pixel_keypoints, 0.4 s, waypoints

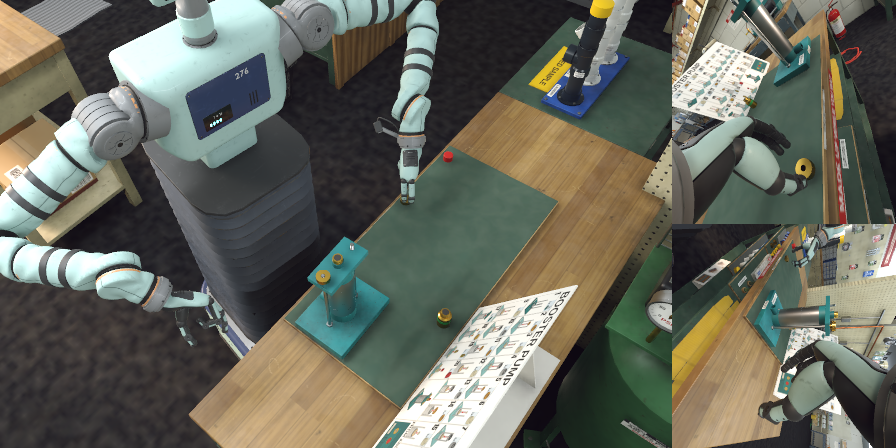R -241 208 1082, 29 90 34, 91 -37 20, 32, tips 13 8 105, 13 70 106, 5 37 62. L 170 -82 1395, 6 59 80, -1 -80 59, 39, tips 13 -13 105, 18 -65 105, 3 -65 105. Base. Camera 1144, -5 -59 -80

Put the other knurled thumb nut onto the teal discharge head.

R349581500358672499387653500t500500500i500500500m500500500 L569412521566445521568476519t500500500i500500500m500500500 B500500500
